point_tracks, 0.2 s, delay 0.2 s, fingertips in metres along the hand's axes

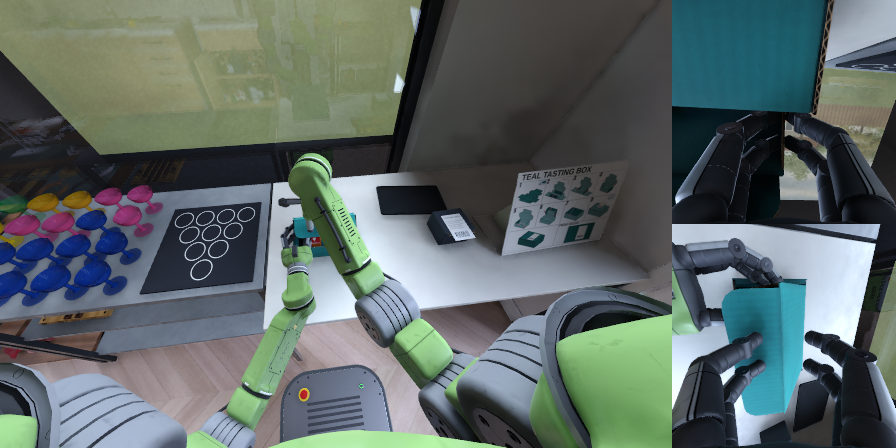R -62 -26 701, -4 28 96, -11 -96 27, 46, tips 19 -31 146, 18 31 147, -18 31 146, -18 -31 146. L -136 22 763, -15 -72 68, -99 15 -6, 0, tips 18 6 147, 18 -8 146, -18 -7 146, -18 6 146. Base. Head -7 52. Camera 1482, 0 -62 -78
0: (313.1, 200.3, 0.586)
1: (315.9, 224.9, 0.692)
2: (314.2, 204.9, 0.710)
3 thumb: (0.019, -0.031, 0.146)
4 index: (0.018, 0.031, 0.147)
5 middle: (-0.018, 0.031, 0.146)
6 ring: (-0.018, -0.031, 0.146)
10: (296.4, 258.6, 0.682)
11: (292.2, 230.0, 0.763)
12: (298.0, 229.1, 0.764)
13 thumb: (0.018, 0.006, 0.147)
14 index: (0.018, -0.008, 0.146)
15 middle: (-0.018, -0.007, 0.146)
16 ring: (-0.018, 0.006, 0.146)
base: (0.000, 0.000, 0.000)
head: (-0.119, 0.902)

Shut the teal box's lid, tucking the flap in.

0: (313.1, 200.2, 0.587)
1: (315.9, 224.8, 0.693)
2: (314.2, 204.8, 0.711)
5 middle: (-0.018, 0.030, 0.146)
10: (296.4, 259.5, 0.683)
11: (291.7, 231.4, 0.766)
12: (298.4, 230.3, 0.767)
13 thumb: (0.018, 0.009, 0.146)
14 index: (0.018, -0.011, 0.146)
15 middle: (-0.018, -0.010, 0.146)
16 ring: (-0.018, 0.008, 0.146)
head: (-0.117, 0.901)
